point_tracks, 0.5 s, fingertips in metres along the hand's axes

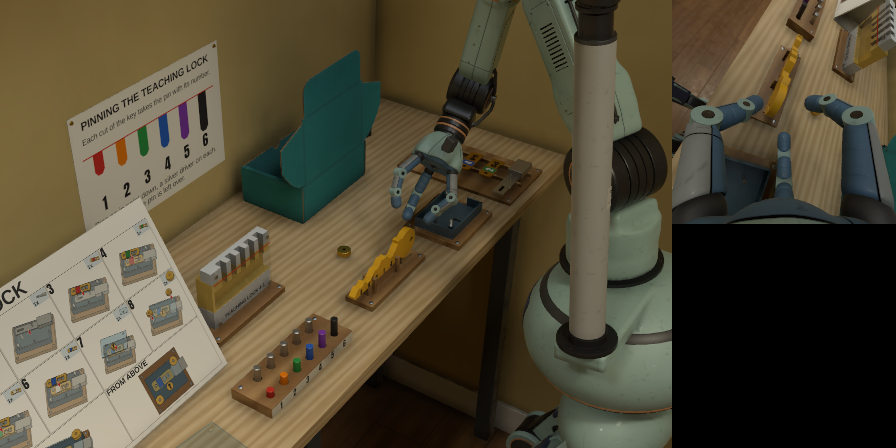R 136 -25 1800, -45 88 -16, -82 -33 47, 54, tips 0 -35 147, 30 18 147, -30 18 147. Base. Camera 1101, 0 -82 -57
0: (439.8, 150.9, 1.819)
1: (428.9, 216.0, 1.782)
2: (393.5, 202.5, 1.817)
3 thumb: (0.000, -0.035, 0.147)
4 index: (0.030, 0.018, 0.147)
5 middle: (-0.030, 0.018, 0.147)
base: (0.000, 0.000, 0.000)

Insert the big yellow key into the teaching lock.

0: (437.3, 158.0, 1.819)
1: (424.2, 222.2, 1.785)
2: (393.9, 210.9, 1.815)
3 thumb: (0.000, -0.025, 0.147)
4 index: (0.021, 0.013, 0.147)
5 middle: (-0.021, 0.013, 0.147)
